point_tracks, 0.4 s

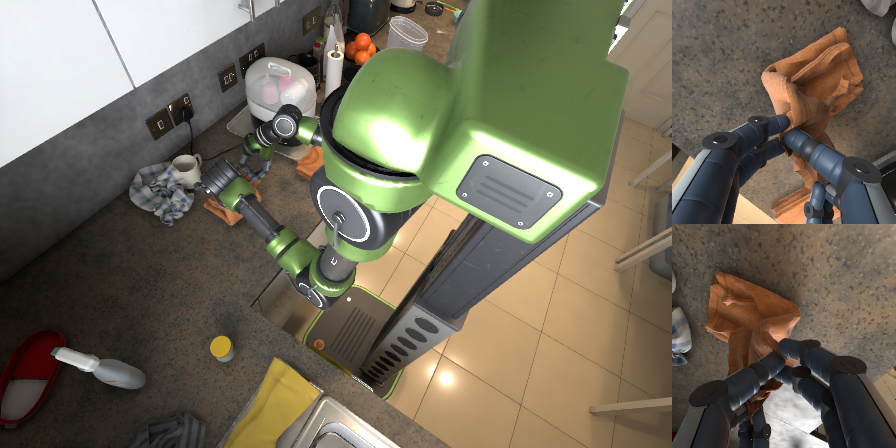R -257 -157 1077, -25 60 76, 97 14 21, 0, tips 0 -7 144, 12 4 146, -12 -4 144. L -312 -87 1029, -7 38 92, -37 -87 33, 0, tips 0 9 144, 12 -3 146, -12 -4 146. Base. Camera 1903, 9 -54 -84
0: (257.4, 144.7, 0.986)
1: (251.3, 173.4, 1.075)
2: (257.6, 174.4, 1.079)
3: (0.000, -0.007, 0.144)
4: (0.012, 0.004, 0.146)
5: (-0.012, -0.004, 0.144)
10: (223.6, 174.5, 0.918)
11: (232.0, 191.8, 1.033)
12: (233.8, 197.3, 1.026)
13: (0.000, 0.009, 0.144)
14: (0.012, -0.003, 0.146)
15: (-0.012, -0.004, 0.146)
base: (0.000, 0.000, 0.000)

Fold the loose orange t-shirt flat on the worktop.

0: (249.7, 142.9, 1.000)
1: (243.9, 170.8, 1.090)
2: (250.3, 172.1, 1.094)
3: (0.000, 0.017, 0.128)
4: (0.012, -0.018, 0.134)
5: (-0.012, -0.021, 0.134)
10: (215.9, 172.0, 0.931)
11: (224.7, 188.8, 1.045)
12: (226.8, 194.3, 1.039)
13: (0.000, -0.017, 0.129)
14: (0.012, 0.018, 0.134)
15: (-0.012, 0.018, 0.134)
